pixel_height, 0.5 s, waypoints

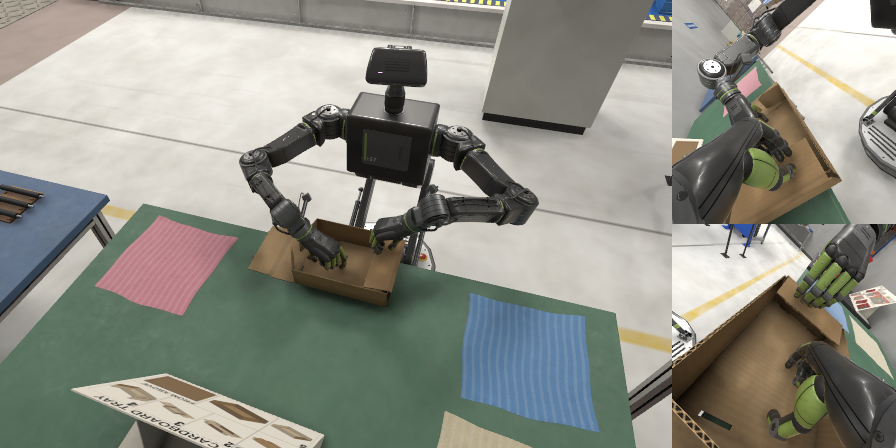R -41 1002 774, 2 100 -1, 95 -3 -31, 45, tips 14 5 117, 15 87 121, 6 44 74, -10 40 66, -22 39 59. L 129 928 778, -2 100 1, 95 2 -33, 10, tips 17 -36 124, 21 -61 125, 4 -60 125, -13 -61 122, -27 -63 109. Base. Camera 1014, -1 73 68, 100 2 0

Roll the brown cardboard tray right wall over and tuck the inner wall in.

R327265000502500503502t501499500i500499501m500500500r500500499l500500500 L386247084499500498509t495510502i500500500m500500499r500500500l500501500 B500500500
